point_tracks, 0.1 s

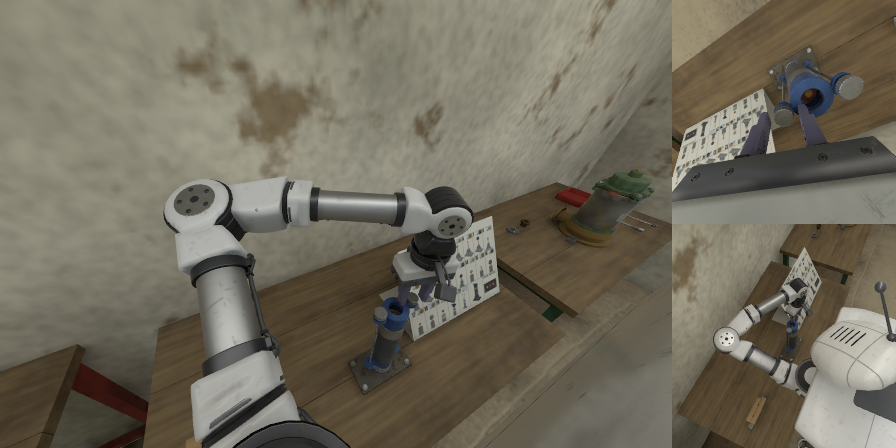R 167 158 488, -1 79 61, -98 12 -17, 39. Base. Camera 735, 0 -79 -61
0: (426.1, 257.4, 0.415)
1: (424.1, 293.4, 0.493)
2: (399.1, 298.0, 0.483)
base: (0.000, 0.000, 0.000)

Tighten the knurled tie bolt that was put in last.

0: (426.3, 257.3, 0.414)
1: (419.5, 288.1, 0.504)
2: (403.8, 303.4, 0.473)
